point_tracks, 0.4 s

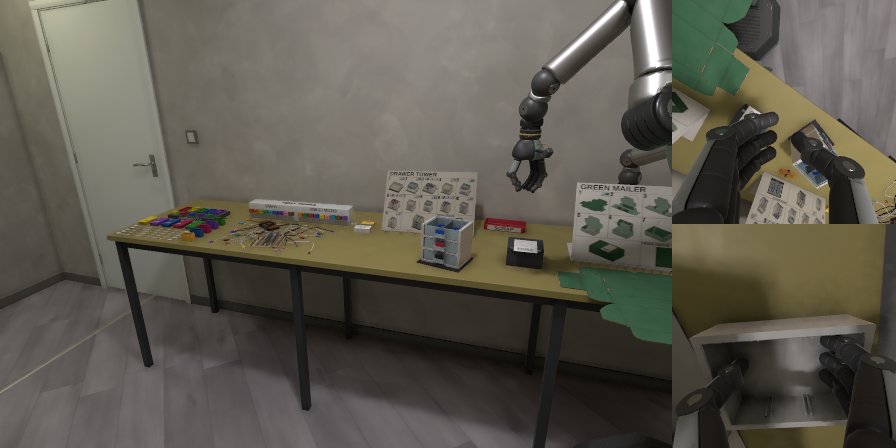R 1176 36 1687, 5 95 31, 51 -29 81, 81, tips 0 -50 145, 23 49 147, 0 49 147, -23 49 147. L 586 -118 1269, 3 94 33, -99 8 -14, 15, tips 0 17 144, 23 -15 146, 0 -16 146, -23 -15 146. Base. Camera 659, -4 -95 -32
0: (624.0, 203.9, 1.650)
1: (619.7, 235.7, 1.646)
2: (618.2, 228.0, 1.728)
3: (0.000, -0.050, 0.145)
4: (0.023, 0.049, 0.147)
5: (0.000, 0.049, 0.147)
6: (-0.023, 0.049, 0.147)
10: (527.6, 146.3, 1.230)
11: (517.7, 185.5, 1.267)
12: (528.2, 184.7, 1.272)
13: (0.000, 0.017, 0.144)
14: (0.023, -0.015, 0.146)
15: (0.000, -0.016, 0.146)
16: (-0.023, -0.015, 0.146)
base: (0.000, 0.000, 0.000)

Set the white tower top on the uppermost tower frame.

0: (624.1, 204.0, 1.649)
1: (619.9, 236.2, 1.641)
2: (618.3, 227.8, 1.732)
3: (0.000, -0.057, 0.145)
4: (0.023, 0.055, 0.147)
5: (0.000, 0.055, 0.147)
6: (-0.023, 0.055, 0.147)
10: (527.6, 146.3, 1.230)
11: (517.7, 185.5, 1.267)
12: (528.4, 184.7, 1.272)
13: (0.000, 0.018, 0.144)
16: (-0.023, -0.016, 0.146)
